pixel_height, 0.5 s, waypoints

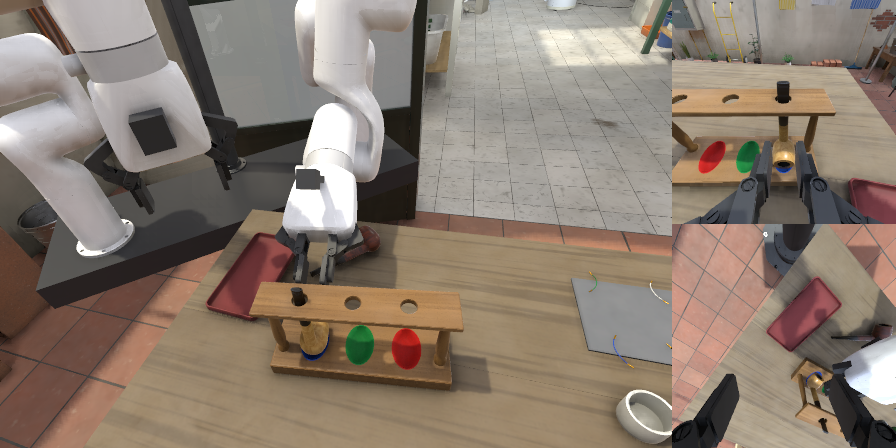R -220 247 375, 0 100 0, 92 0 40, 89. L -66 357 321, -14 34 -93, -99 0 15, 25. Camera 462, -7 66 75, 99 10 0

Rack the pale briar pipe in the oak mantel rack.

R186188215 L308319075498500501500
